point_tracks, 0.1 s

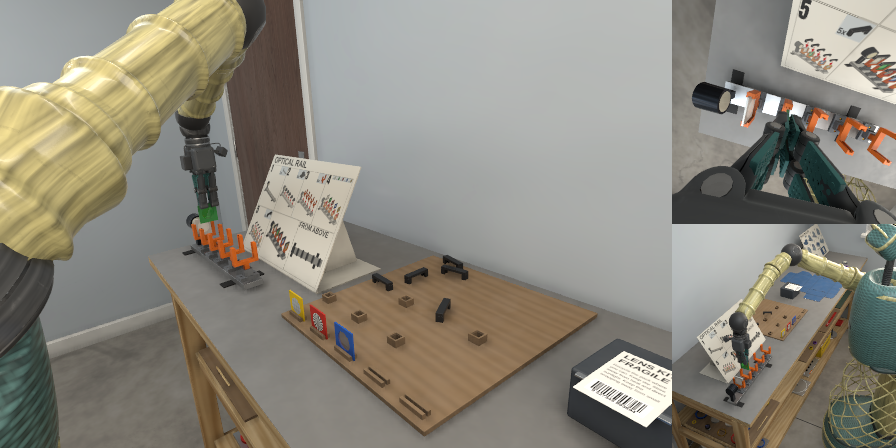R -351 -63 1141, 8 95 30, 59 20 -79, 2. Base. Camera 1284, -8 -95 -30
0: (199.3, 156.4, 1.105)
1: (205.5, 199.5, 1.149)
2: (208.3, 200.7, 1.132)
base: (0.000, 0.000, 0.000)

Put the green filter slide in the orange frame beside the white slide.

0: (200.6, 156.8, 1.107)
1: (206.0, 200.1, 1.149)
2: (208.5, 201.2, 1.133)
